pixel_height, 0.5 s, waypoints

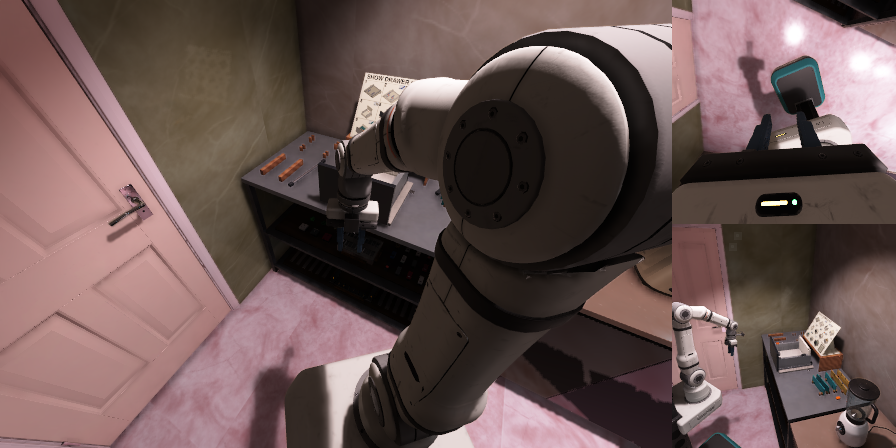R 35 471 385, -2 99 -15, 100 1 -9, 36. Base. Camera 739, 0 71 70, 100 0 0

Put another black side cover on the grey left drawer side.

R349245268 B520500496
